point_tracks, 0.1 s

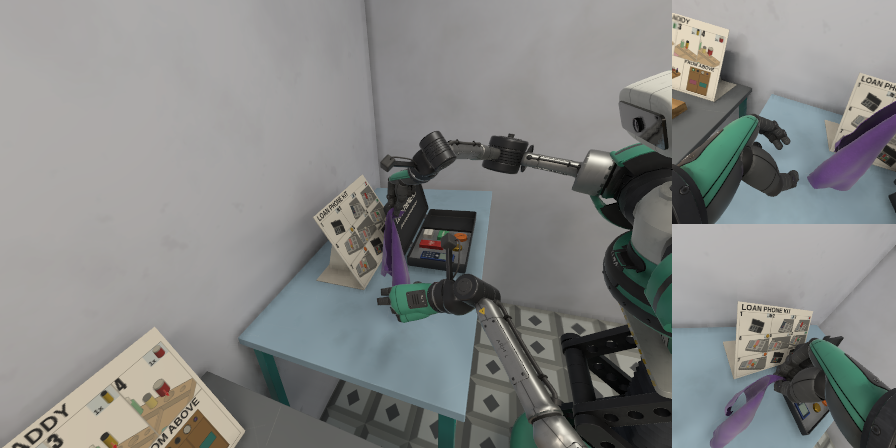R 159 -37 814, -4 85 53, -28 -51 81, 0, tips 15 40 125, 24 50 125, 6 49 126, -10 43 56, -22 42 51. L 154 169 732, 6 24 97, 99 -15 -3, 41, tips 15 -19 124, 24 -75 125, 6 -75 125, -10 -40 66, -21 -39 60. Base. Camera 669, -15 -89 -44
0: (401.4, 166.4, 0.751)
1: (396.3, 210.9, 0.806)
2: (393.0, 207.3, 0.822)
3: (0.015, 0.040, 0.125)
4: (0.024, 0.050, 0.125)
5: (0.006, 0.049, 0.126)
6: (-0.010, 0.043, 0.056)
7: (-0.022, 0.042, 0.051)
10: (407.8, 292.6, 0.616)
11: (412.1, 292.0, 0.731)
12: (386.9, 295.5, 0.733)
13: (0.015, -0.019, 0.124)
14: (0.024, -0.075, 0.125)
15: (0.006, -0.075, 0.125)
16: (-0.010, -0.040, 0.066)
17: (-0.021, -0.039, 0.060)
base: (0.000, 0.000, 0.000)

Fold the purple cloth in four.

3: (0.016, 0.056, 0.120)
4: (0.022, 0.044, 0.123)
5: (0.006, 0.041, 0.122)
15: (0.007, -0.075, 0.125)
